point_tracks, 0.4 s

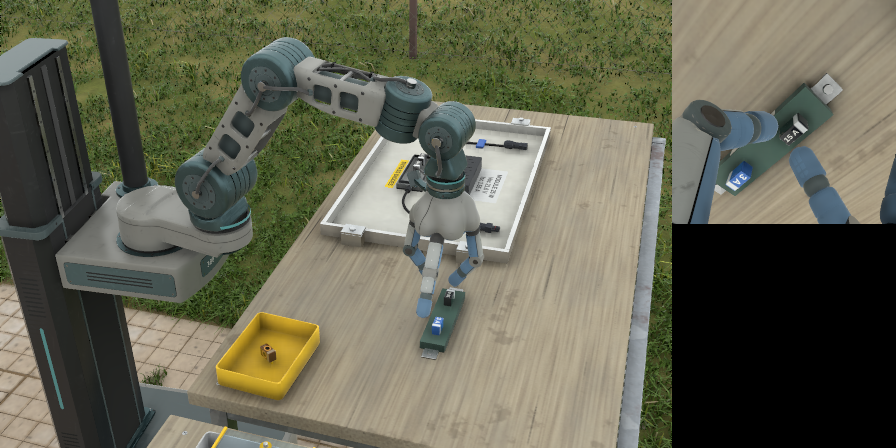R 175 83 1462, 4 85 52, 94 15 -31, 20, tips 0 -20 157, 124 0 138, 0 19 157, -124 0 138. Base. Camera 898, -4 -85 -52
0: (443.6, 210.6, 1.399)
1: (429.7, 271.3, 1.468)
2: (453.6, 275.3, 1.455)
3: (0.000, -0.020, 0.157)
4: (0.124, 0.000, 0.138)
5: (0.000, 0.019, 0.157)
6: (-0.124, 0.000, 0.138)
base: (0.000, 0.000, 0.000)

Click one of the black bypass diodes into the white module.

0: (447.4, 216.9, 1.402)
1: (433.6, 277.3, 1.471)
2: (457.4, 281.2, 1.459)
3: (0.000, -0.020, 0.158)
4: (0.124, 0.000, 0.139)
